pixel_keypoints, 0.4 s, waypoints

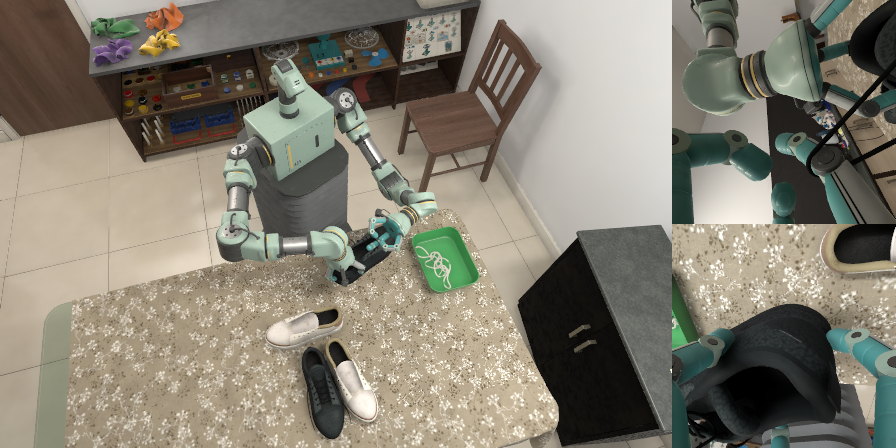R 29 146 1453, 17 39 90, -94 -22 27, 91, tips 0 -57 146, 45 23 146, -48 22 147. L 108 69 1327, -76 57 -33, -13 36 92, 9, tips 0 0 147, 16 -9 109, -16 -10 109. Base. Camera 1564, -1 -52 -85

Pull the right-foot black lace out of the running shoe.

R502546500521568502495558499t499527497i481486496m532475490 L565497485536534489539529482t500499499i500500500m500500500 B500500500
